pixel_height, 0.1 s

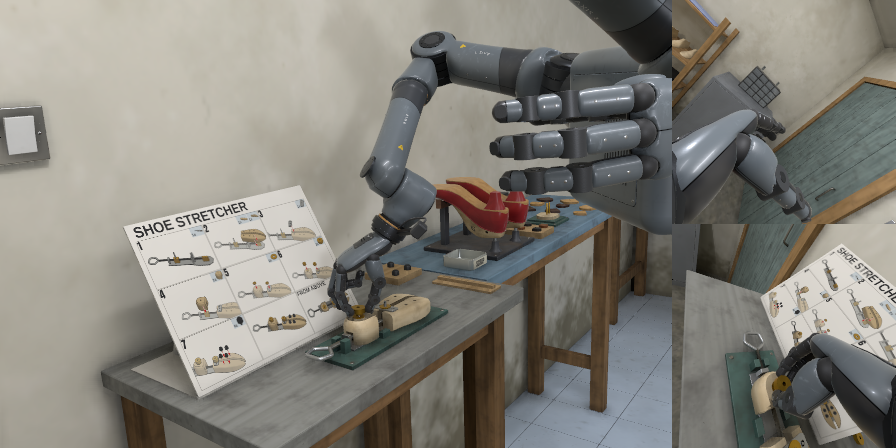R 17 390 1066, 0 100 1, -100 0 -5, 19, tips 17 30 122, 25 64 124, 6 67 124, -13 40 66. L 144 35 475, -89 5 45, 46 -1 89, 96, tips 17 13 122, 29 -106 123, 6 -107 125, -18 -107 121. Base. Camera 465, -1 22 98, 100 6 0

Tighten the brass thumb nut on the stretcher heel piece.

R357306075500541500482t504532486i499483493m500486494r500500497 L529121430m500500500 B500500500
